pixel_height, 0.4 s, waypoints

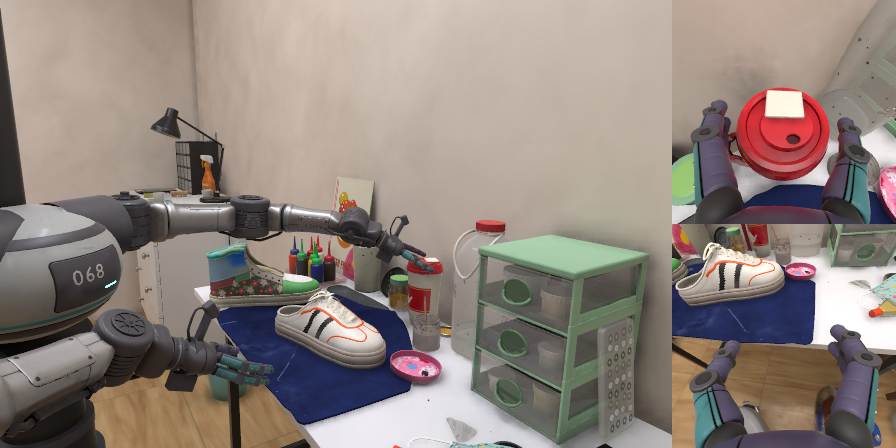R -118 288 530, 69 42 59, 65 1 -76, 72, tips 0 -42 96, 8 41 97, -8 41 97. L 190 250 885, 88 47 -1, -1 0 -100, 83, tips 0 50 96, 8 -49 97, -8 -49 97. Camera 388, 0 18 98, 100 0 0

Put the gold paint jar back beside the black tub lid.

R246361101500500500501t500500500i500500500m500500500 L424261139500500500485t500491500i500514500m500506500
